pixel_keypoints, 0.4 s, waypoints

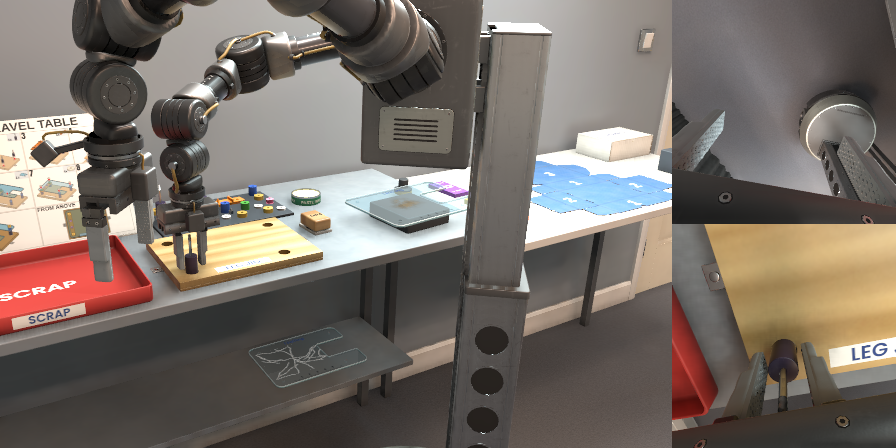R -290 73 1341, -2 93 36, 85 -17 50, 34. L -271 36 864, -1 93 36, 16 -36 92, 110. Base. Camera 1453, 2 -93 -36

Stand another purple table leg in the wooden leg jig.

R349410483 L281407500 B500500500
